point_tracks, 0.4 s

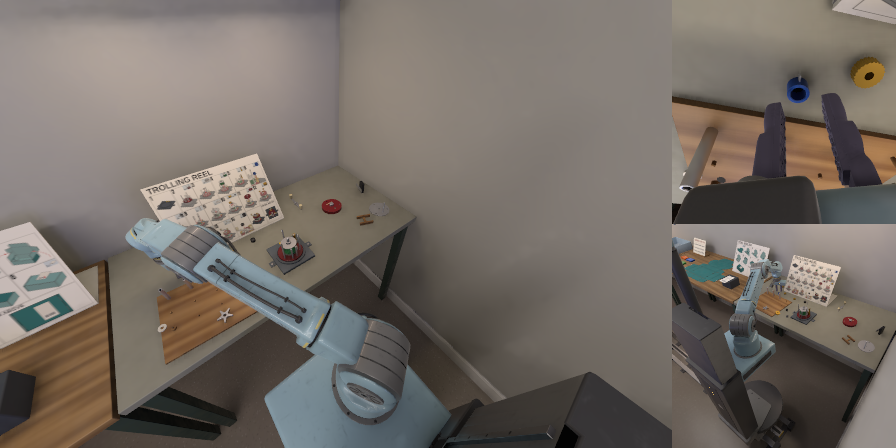R -546 170 791, 0 71 70, 48 -62 62, 27. Base. Camera 1513, 0 -72 -70
0: (161.8, 249.7, 0.706)
1: (174.1, 276.2, 0.776)
2: (186.1, 266.2, 0.805)
base: (0.000, 0.000, 0.000)

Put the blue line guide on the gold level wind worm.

0: (162.7, 250.0, 0.706)
1: (176.2, 277.0, 0.774)
2: (185.6, 266.0, 0.806)
